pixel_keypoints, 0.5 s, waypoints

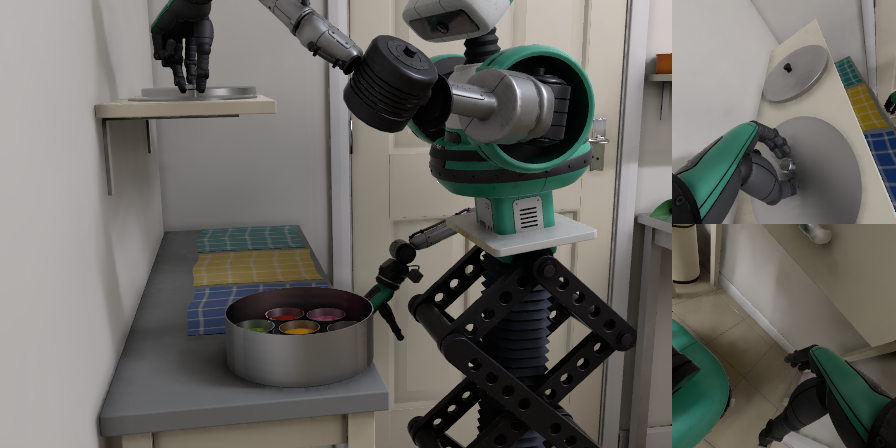R 95 277 1616, 17 95 26, -93 25 -27, 96, tips 15 -12 123, 21 106 124, 4 106 125, -13 107 122, -28 104 102. L -218 -216 1072, 2 98 20, 55 16 -82, 36, tips 15 -21 124, 23 -72 126, 6 -72 125, -10 -40 66, -21 -39 60. Base. Camera 1211, -2 -98 -21

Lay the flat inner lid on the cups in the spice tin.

R531605500t500500500 L354176502365297504353298500t500499500i500500500m500500500r500500500l501500500 B500500500
